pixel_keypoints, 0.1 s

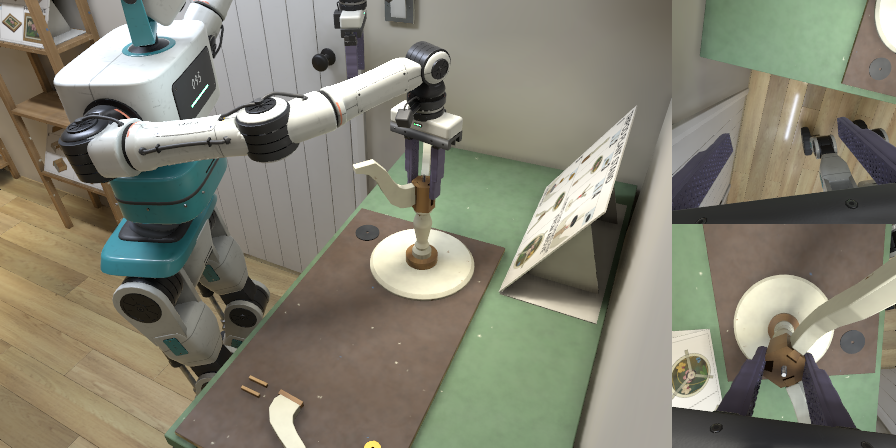R 175 -73 1087, 8 78 62, -74 -37 56, 42. L 52 -366 1344, 8 78 62, -14 63 -77, 128. Base. Camera 1652, -8 -78 -62

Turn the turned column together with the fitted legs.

R588365500603454495569434504 L517206500 B500500500
